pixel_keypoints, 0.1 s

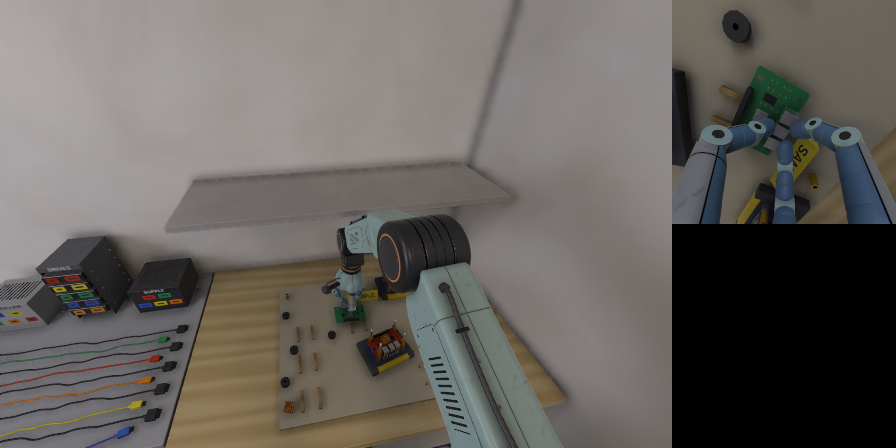R 43 256 849, -1 85 53, -12 -53 84, 17, tips 0 -19 145, 13 9 143, -13 9 144. Base. Camera 734, 0 -82 -57

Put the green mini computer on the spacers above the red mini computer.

R518568437514610472513600455t500506498i495496498m505496498 B500500500
